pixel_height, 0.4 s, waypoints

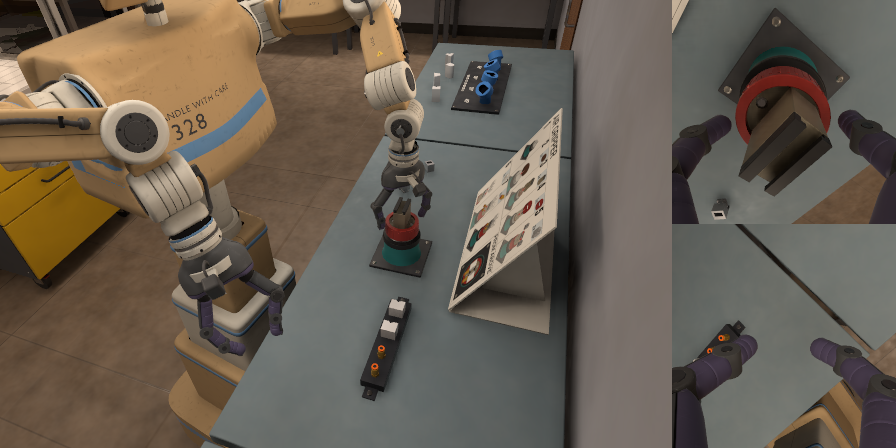R -149 526 399, 33 91 -25, -91 23 -35, 39, tips 0 -28 146, 0 28 147. L 95 667 805, -1 100 0, -94 -1 -35, 80, tips 0 49 146, 0 -48 147. Base. Camera 780, -5 64 77, 100 7 0

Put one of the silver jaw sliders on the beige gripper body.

R255335254500500500501i500500500 L401197166500500500501i500500500 B500500500
